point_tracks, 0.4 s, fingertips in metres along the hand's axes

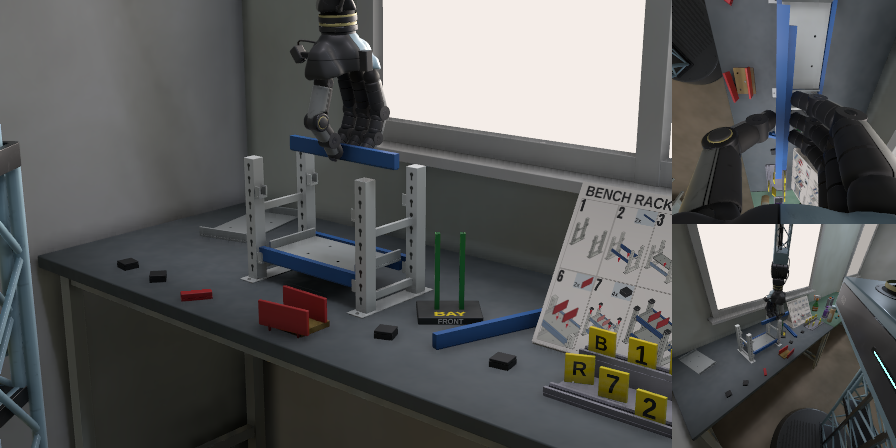R 13 -127 1668, 5 95 30, 72 -24 65, 14, tips 0 -20 175, 30 16 178, 0 17 178, -30 17 178. Camera 604, -1 -96 -27
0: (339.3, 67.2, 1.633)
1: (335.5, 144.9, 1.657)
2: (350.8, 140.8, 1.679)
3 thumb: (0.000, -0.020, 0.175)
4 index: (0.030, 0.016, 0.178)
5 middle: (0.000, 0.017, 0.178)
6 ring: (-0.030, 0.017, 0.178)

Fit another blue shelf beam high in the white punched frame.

0: (318.7, 84.0, 1.720)
1: (318.1, 156.7, 1.749)
2: (327.0, 154.3, 1.762)
3 thumb: (0.000, 0.003, 0.165)
4 index: (0.030, 0.003, 0.173)
5 middle: (0.000, 0.005, 0.173)
6 ring: (-0.030, 0.004, 0.173)
